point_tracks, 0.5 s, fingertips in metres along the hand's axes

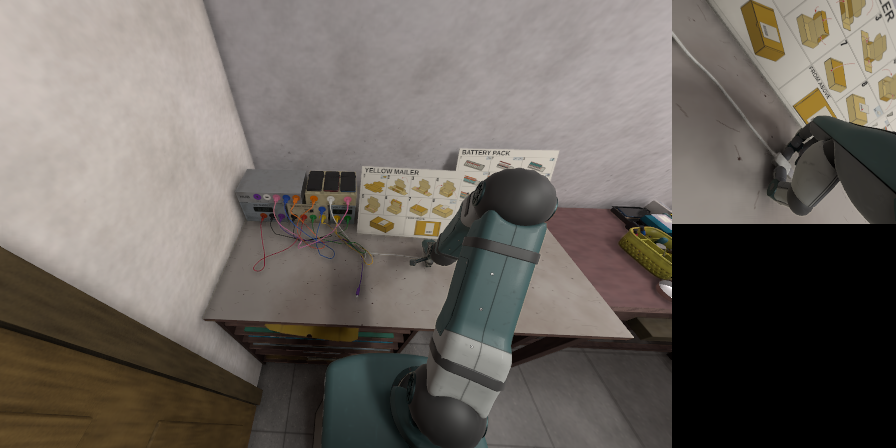R 364 143 899, 20 67 71, 12 -74 66, 5, tips 18 32 106, 18 60 108, 6 45 66. Base. Camera 757, 0 -68 -74
0: (428.4, 240.3, 0.813)
1: (426.1, 261.4, 0.890)
2: (425.2, 256.2, 0.907)
3 thumb: (0.018, 0.032, 0.106)
4 index: (0.018, 0.060, 0.108)
5 middle: (0.006, 0.045, 0.066)
base: (0.000, 0.000, 0.000)

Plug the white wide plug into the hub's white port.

0: (420.5, 243.8, 0.812)
1: (425.2, 260.9, 0.892)
2: (423.1, 256.3, 0.906)
3 thumb: (0.018, 0.033, 0.105)
4 index: (0.018, 0.057, 0.107)
5 middle: (0.006, 0.043, 0.068)
